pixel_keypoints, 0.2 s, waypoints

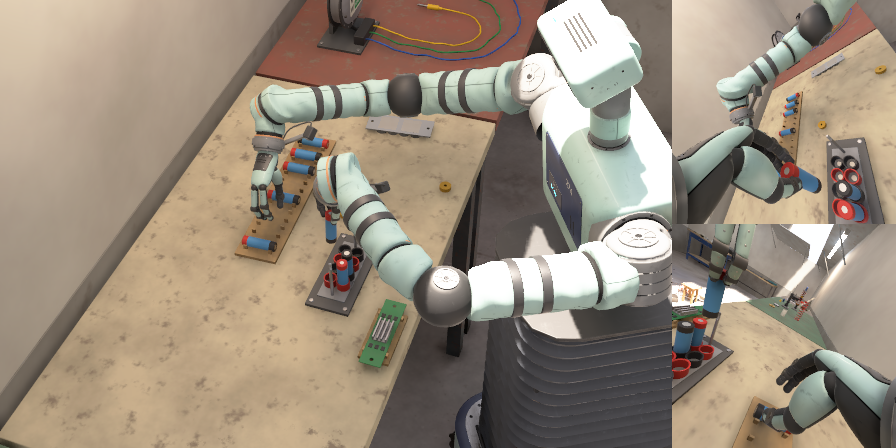R -124 -29 1885, 21 85 49, -49 53 -70, 32, tips 12 17 104, 18 62 105, 3 61 105. L -9 -17 1753, 5 71 70, 38 64 -67, 14, tips 13 -26 104, 18 -53 105, 3 -52 105. Base. Camera 1422, -5 -70 -71

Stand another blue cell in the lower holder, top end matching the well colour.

R416432496430487508418515507t500500500i500499500m500499500 L486427497493505499490495494t502483494i499512496m501504498 B500500500
